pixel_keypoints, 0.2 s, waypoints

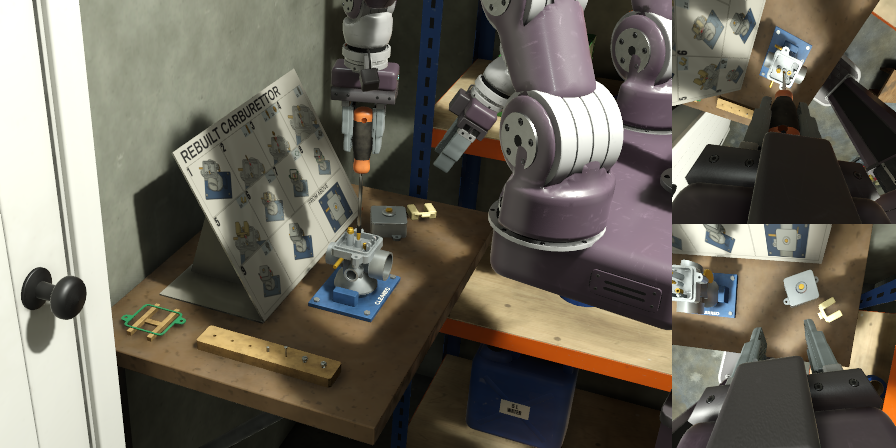R 189 -118 1633, -52 72 46, 13 -47 87, 51. L 41 -125 1434, -3 88 47, 99 10 -13, 33. Base. Camera 852, 3 -88 -48

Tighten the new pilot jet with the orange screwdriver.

R647317500 L530266500537384494514373505 B500500500
